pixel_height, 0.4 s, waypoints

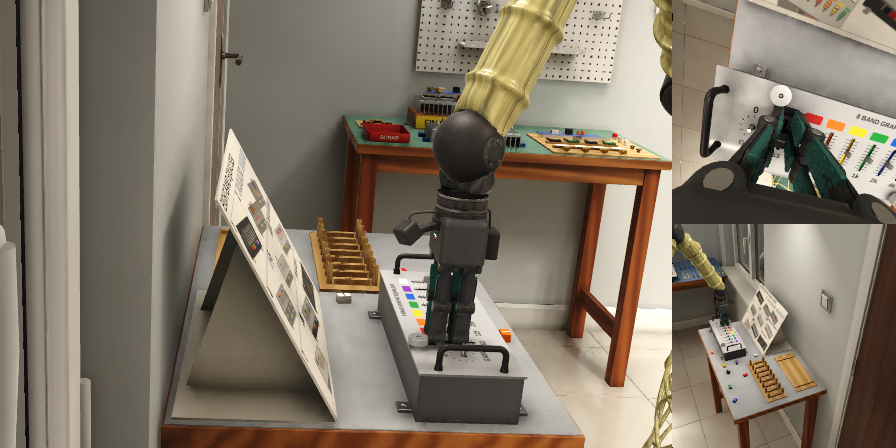R 173 435 1090, -1 100 -2, -8 2 100, 13. Camera 517, 2 28 96, 100 -7 0

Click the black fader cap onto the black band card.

R446326079501500500487
